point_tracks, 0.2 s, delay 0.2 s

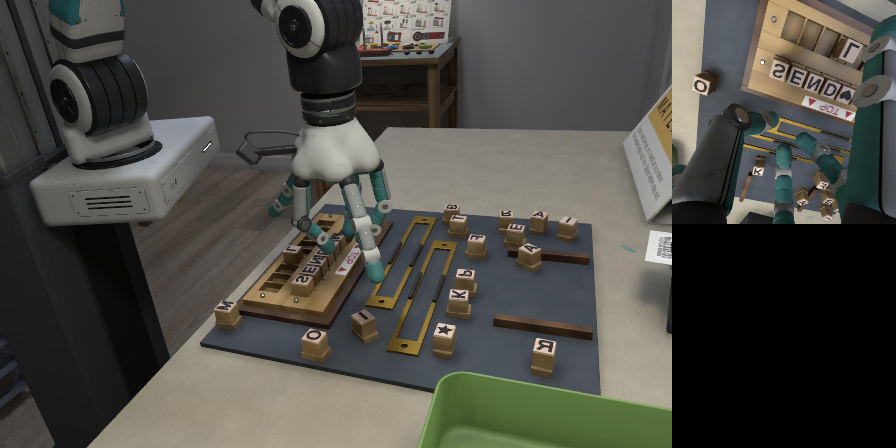R 9 15 659, 10 88 46, 82 -34 46, 28, tips 0 -22 147, 108 -35 133, 13 17 146, -13 18 146, -112 -37 129. Base. Camera 408, -10 -89 -45
0: (331.9, 142.3, 0.603)
1: (326.0, 241.9, 0.647)
2: (357.8, 228.2, 0.670)
3: (0.000, -0.022, 0.147)
4: (0.108, -0.035, 0.133)
5: (0.013, 0.017, 0.146)
6: (-0.013, 0.018, 0.146)
7: (-0.112, -0.037, 0.129)
base: (0.000, 0.000, 0.000)

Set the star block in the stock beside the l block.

0: (399.2, 167.1, 0.536)
1: (403.1, 281.8, 0.567)
2: (413.3, 259.3, 0.606)
4: (0.112, -0.036, 0.130)
5: (0.013, 0.018, 0.146)
6: (-0.013, 0.019, 0.146)
7: (-0.113, -0.036, 0.129)
